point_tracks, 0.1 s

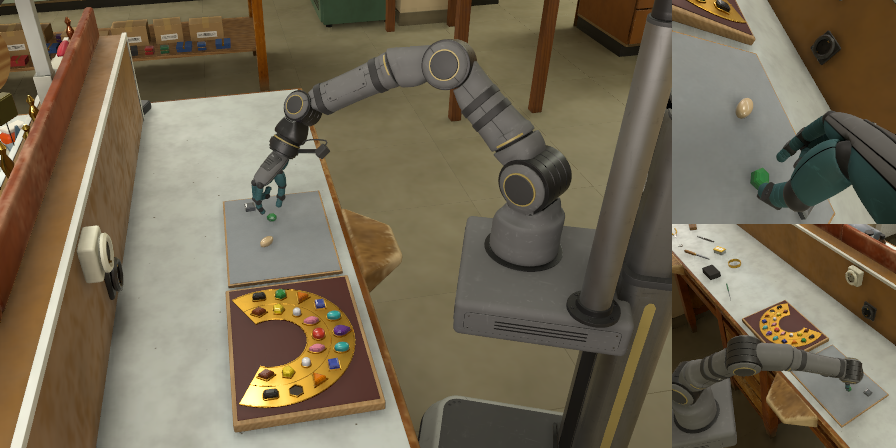R -138 -38 1414, 2 82 57, -79 37 -49, 16, tips 12 19 105, 13 60 105, 5 37 62. Base. Camera 808, -3 -82 -57
0: (264.8, 155.3, 1.345)
1: (276.8, 202.1, 1.423)
2: (262.3, 208.1, 1.405)
3: (0.012, 0.019, 0.105)
4: (0.013, 0.060, 0.105)
5: (0.005, 0.037, 0.062)
base: (0.000, 0.000, 0.000)

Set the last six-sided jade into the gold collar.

0: (265.5, 160.0, 1.352)
1: (277.4, 206.3, 1.430)
2: (263.0, 212.4, 1.412)
3: (0.013, 0.019, 0.105)
4: (0.013, 0.059, 0.105)
